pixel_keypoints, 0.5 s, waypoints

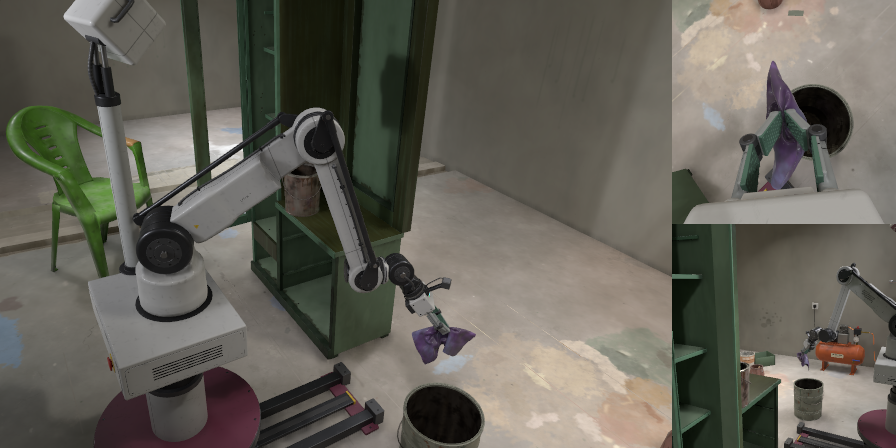R 319 307 1534, 59 73 34, -7 47 -88, 5. Camera 1521, 4 -88 -47

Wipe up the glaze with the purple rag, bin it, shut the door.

R593670493614706492615718487
